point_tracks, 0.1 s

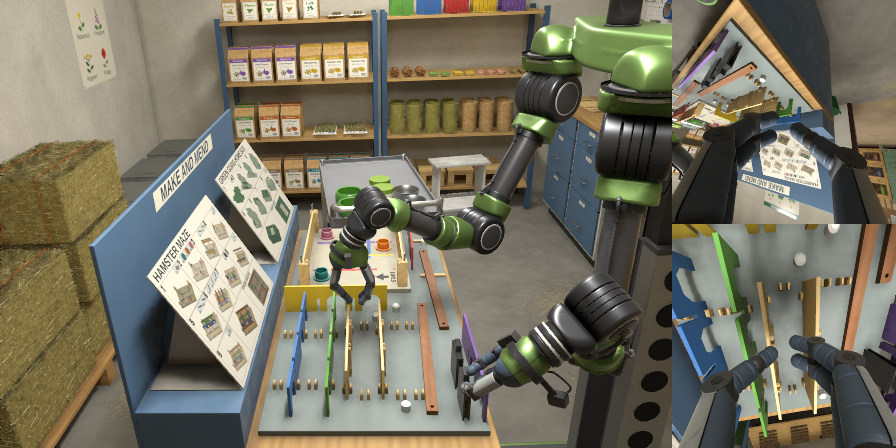R 46 175 1319, 14 91 40, 99 -11 -9, 13, tips 0 -15 145, 12 14 146, -12 14 146. L 219 250 878, -43 48 76, -67 40 -63, 13, tips 0 15 146, 12 -14 146, -12 -15 147. Base. Camera 1710, -4 -91 -40
0: (347.5, 251.5, 1.271)
1: (347.4, 296.8, 1.320)
2: (360.9, 295.4, 1.317)
3: (0.000, -0.015, 0.145)
4: (0.012, 0.014, 0.146)
5: (-0.012, 0.014, 0.146)
10: (525.4, 357.6, 0.787)
11: (467.6, 385.9, 0.868)
12: (478.0, 374.1, 0.888)
13: (0.000, 0.015, 0.146)
14: (0.012, -0.014, 0.146)
15: (-0.012, -0.015, 0.147)
base: (0.000, 0.000, 0.000)

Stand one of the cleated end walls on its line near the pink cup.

0: (347.5, 251.5, 1.272)
1: (347.4, 296.8, 1.320)
2: (360.9, 295.4, 1.317)
10: (525.6, 357.0, 0.787)
11: (467.7, 385.5, 0.868)
12: (478.3, 373.6, 0.889)
13: (0.000, 0.015, 0.145)
14: (0.012, -0.015, 0.147)
base: (0.011, 0.032, 0.000)
